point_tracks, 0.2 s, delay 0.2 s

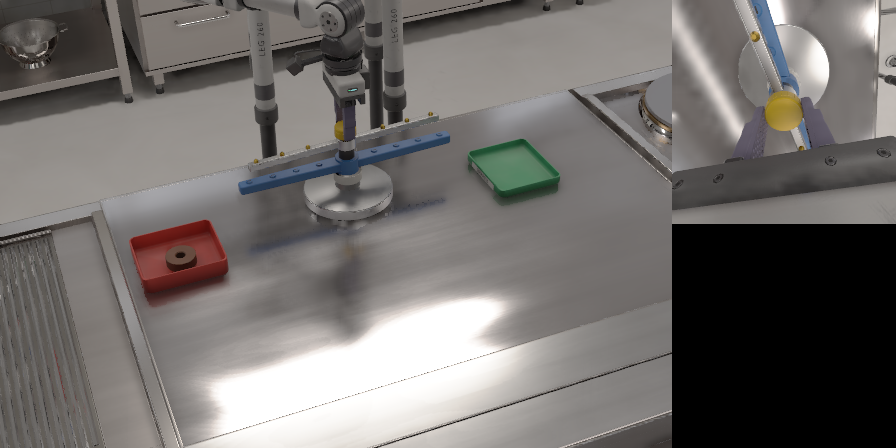R 17 -177 1906, 4 80 60, -28 -56 77, 39. Camera 1152, -4 -80 -60
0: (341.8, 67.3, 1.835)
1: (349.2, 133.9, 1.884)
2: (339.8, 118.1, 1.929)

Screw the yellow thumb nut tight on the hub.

0: (342.2, 68.7, 1.835)
1: (340.2, 133.6, 1.890)
2: (348.5, 120.6, 1.925)
